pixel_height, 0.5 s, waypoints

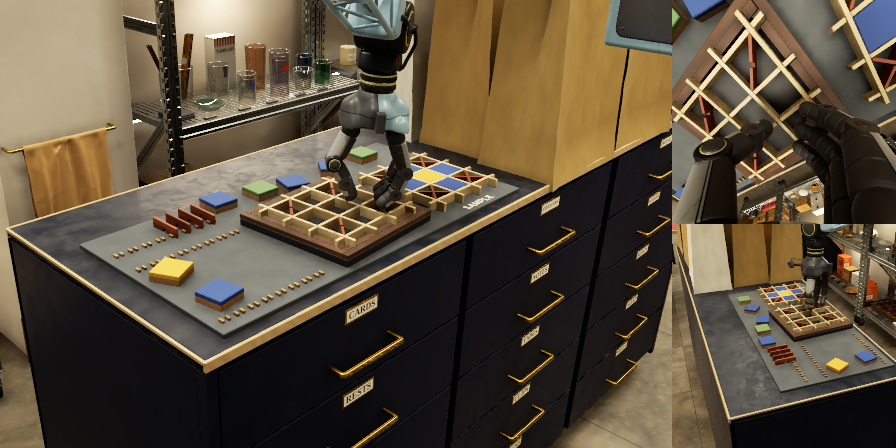R 63 501 1210, -6 100 -1, 99 6 11, 28, tips 0 -27 176, 30 28 178, 0 24 179, -30 24 178. Base. Camera 574, 1 42 91, 100 -2 0

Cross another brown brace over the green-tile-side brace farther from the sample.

R297185085502473493478t500514498i500494499m500488499r500489499 B500500500
